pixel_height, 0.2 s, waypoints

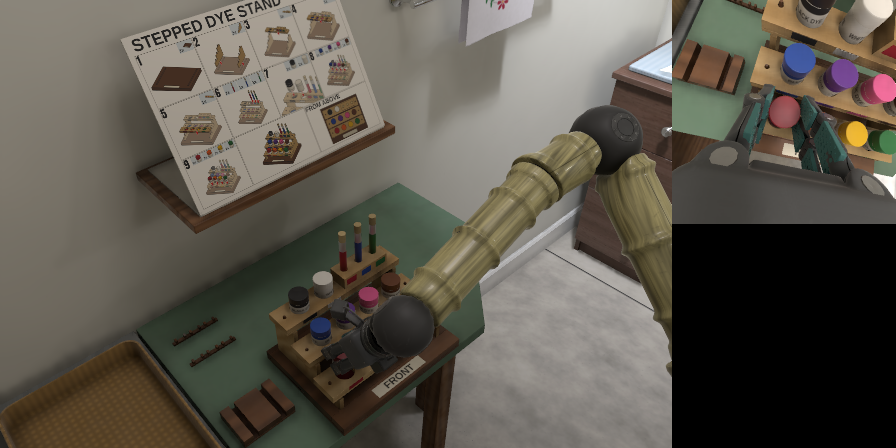R -22 857 697, -38 80 46, 76 -1 64, 35. Base. Camera 976, -3 63 77, 100 4 0

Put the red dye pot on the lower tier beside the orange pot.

R343352117500500500495 B500500500
